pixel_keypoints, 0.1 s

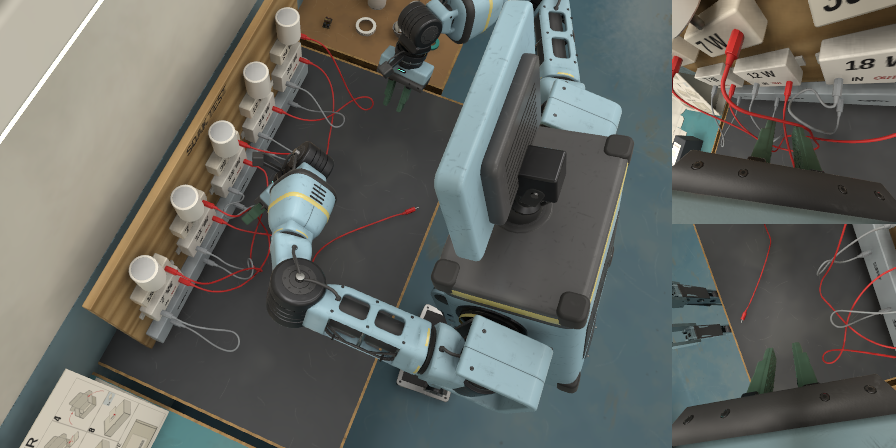R 135 -280 1397, -18 61 77, -86 -47 18, 24. L -189 -20 1353, -67 50 55, 31 -49 82, 24. Base. Camera 1446, 1 -36 -93

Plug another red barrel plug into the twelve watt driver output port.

R567275514567343511549338508 L465458488436490490428505490 B500500500
